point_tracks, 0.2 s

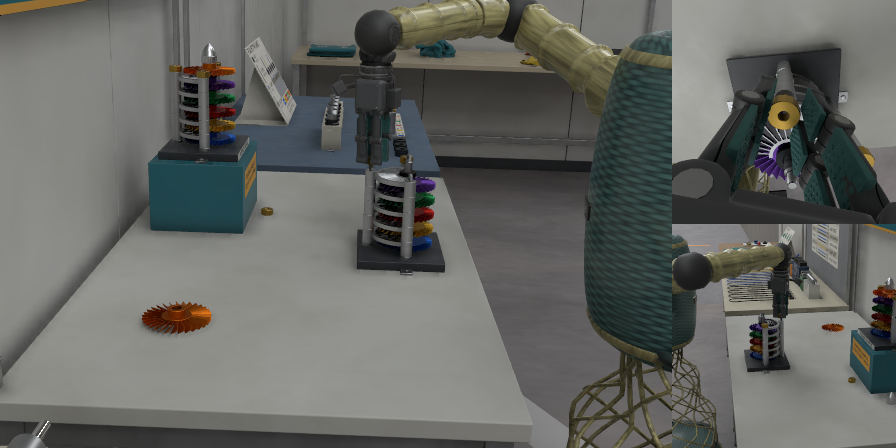R 72 -140 1677, -3 95 31, 40 -27 88, 25. Base. Camera 579, 3 -95 -30
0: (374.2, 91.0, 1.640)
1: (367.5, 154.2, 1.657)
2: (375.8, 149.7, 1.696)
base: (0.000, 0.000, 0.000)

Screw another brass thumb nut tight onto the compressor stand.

0: (372.8, 96.6, 1.645)
1: (368.5, 158.4, 1.673)
2: (372.2, 156.3, 1.690)
